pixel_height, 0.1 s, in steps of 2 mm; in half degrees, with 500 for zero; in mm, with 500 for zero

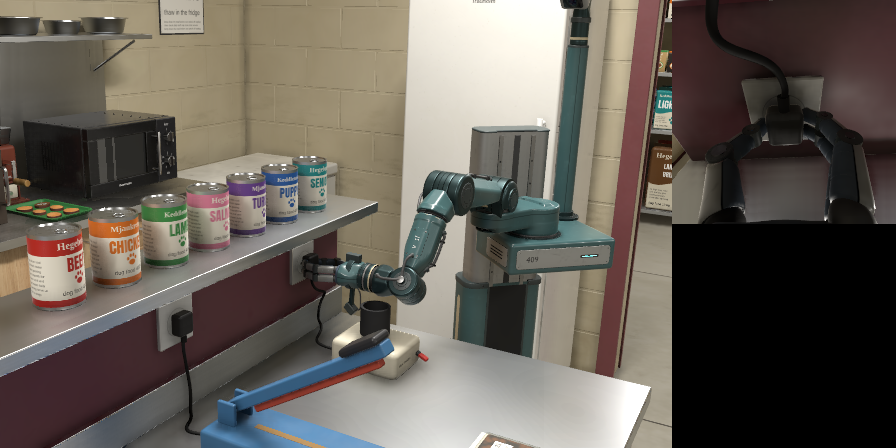R -41 525 1568, -86 -2 51, -51 -1 -86, 29, tips 0 -21 121, 10 22 123, -10 22 123. Camera 1594, 0 27 96, 100 -2 0

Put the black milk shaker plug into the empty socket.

R307262535500500500486t500537477i500467484m500468486
